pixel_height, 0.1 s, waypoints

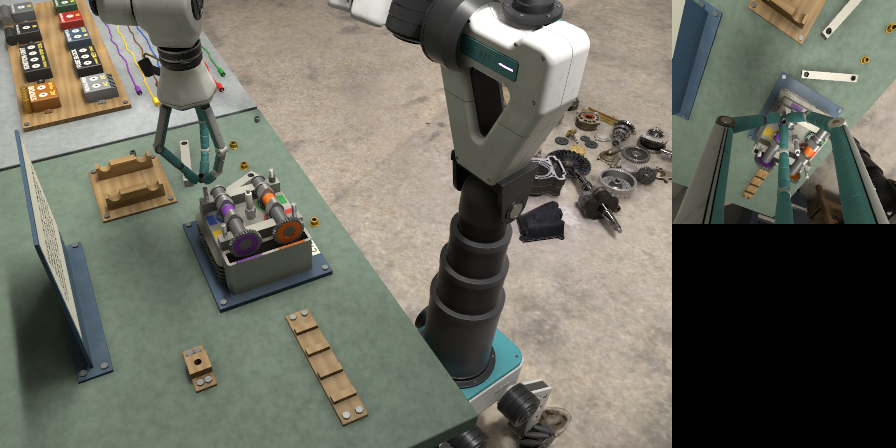R -216 624 799, 0 100 0, 90 0 44, 8, tips 0 -12 199, 9 5 199, -8 5 199. Camera 777, 0 68 74, 100 0 0

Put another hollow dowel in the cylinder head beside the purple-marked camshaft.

R201174153500500500492t500506498i492494497m507494497
